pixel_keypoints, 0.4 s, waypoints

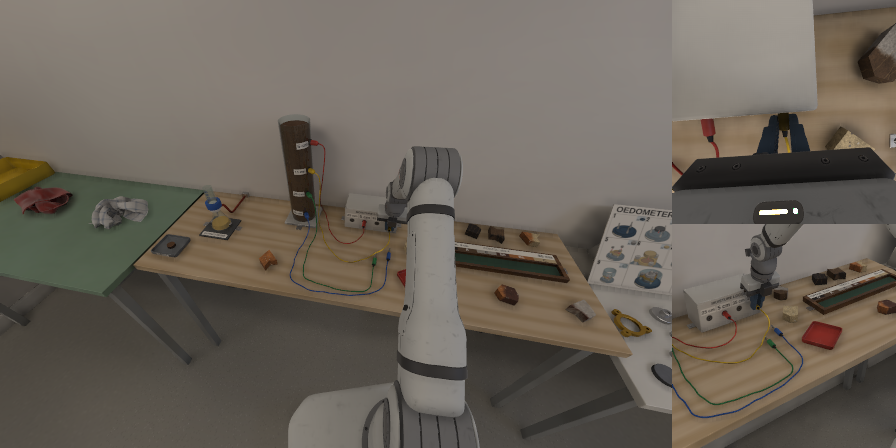R 216 13 1028, 5 52 85, 98 13 -14, 14. Camera 755, 0 -74 -67

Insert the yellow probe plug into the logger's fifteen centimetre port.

R556479499546503500558504498
